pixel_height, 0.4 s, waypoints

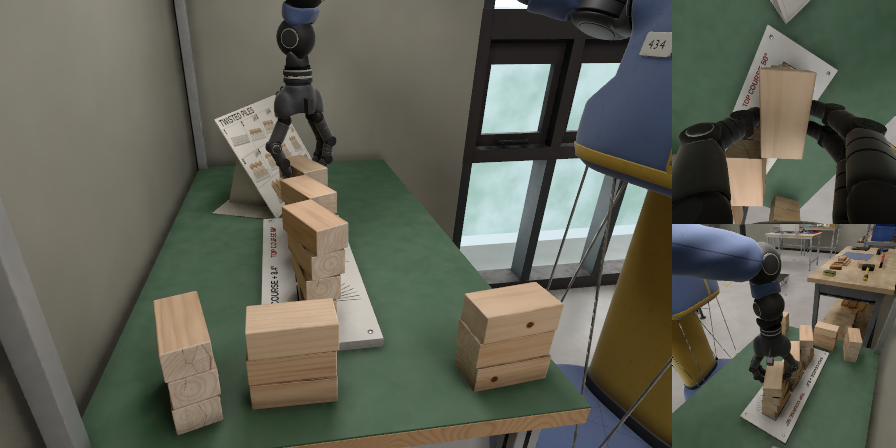R -76 290 917, 1 100 1, 83 -1 55, 55, tips 0 -39 177, 15 38 178, -15 38 178. Base. Camera 486, 0 43 90, 100 0 0

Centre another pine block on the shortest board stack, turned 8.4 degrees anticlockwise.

R301166192500500500506t500497500i500503500m500503500
